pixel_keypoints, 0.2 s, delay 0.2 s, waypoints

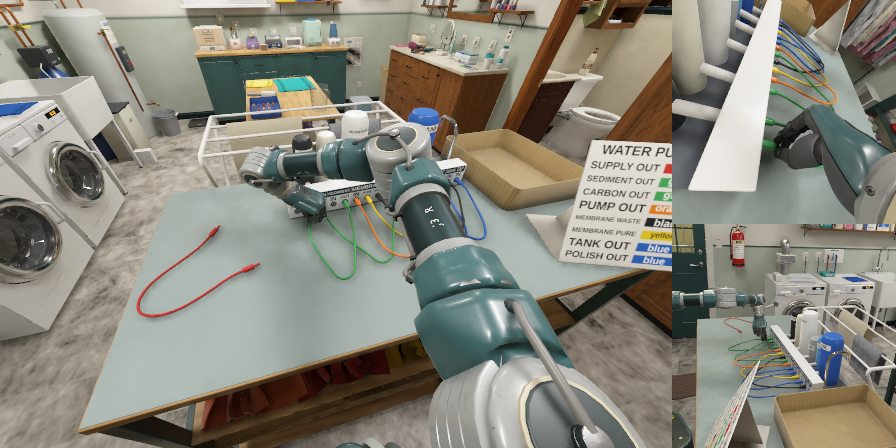R -69 -19 721, 0 61 79, 100 0 0, 1, tips 15 38 125, 23 54 127, 7 53 126, -10 40 61, -21 39 55. Base. Head -36 43. Camera 1375, 0 -73 -68

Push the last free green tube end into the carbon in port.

R473443502474488502478488502t505538480i496480491m497481489r500501496l500502496 B500501500 E503500
